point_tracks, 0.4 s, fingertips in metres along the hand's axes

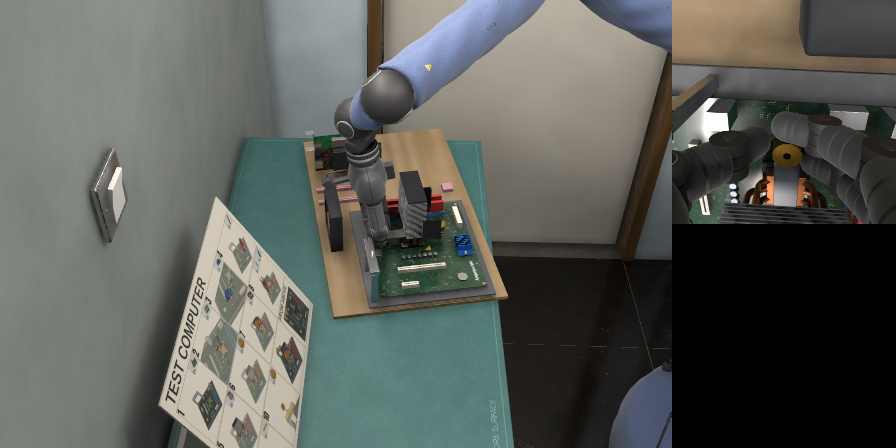R 84 12 1597, 19 74 64, -10 -64 76, 11, tips 0 -21 175, 15 1 171, -15 24 178. Base. Camera 1939, -3 -74 -67
0: (368.1, 181.3, 1.519)
1: (379.0, 234.2, 1.585)
2: (376.8, 223.9, 1.609)
3 thumb: (0.000, -0.021, 0.175)
4 index: (0.015, 0.001, 0.171)
5 middle: (-0.015, 0.024, 0.178)
base: (0.000, 0.000, 0.000)

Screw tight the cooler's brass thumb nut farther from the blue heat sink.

0: (367.8, 180.3, 1.520)
1: (379.1, 235.1, 1.581)
2: (376.1, 221.2, 1.614)
3 thumb: (0.000, -0.023, 0.176)
4 index: (0.015, 0.021, 0.177)
5 middle: (-0.015, 0.022, 0.178)
